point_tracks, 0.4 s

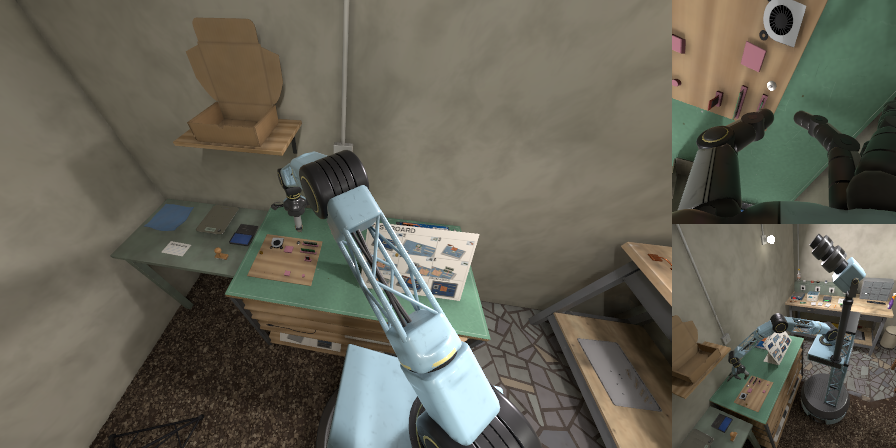R -179 1 1083, 0 67 74, -21 -72 66, 27, tips 0 -26 176, 30 124 157, 0 24 178, -30 125 157. Base. Head 15 48. Camera 1740, 0 -67 -74
0: (294.6, 205.1, 0.994)
1: (298.4, 226.8, 1.068)
2: (297.5, 219.8, 1.098)
3: (0.000, -0.026, 0.176)
4: (0.030, 0.124, 0.157)
5: (0.000, 0.024, 0.178)
6: (-0.030, 0.125, 0.157)
base: (0.000, 0.000, 0.000)
head: (0.260, 0.836)

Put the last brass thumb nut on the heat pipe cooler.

0: (271.0, 211.1, 0.984)
1: (278.1, 232.2, 1.060)
2: (274.3, 225.9, 1.086)
6: (-0.030, 0.124, 0.158)
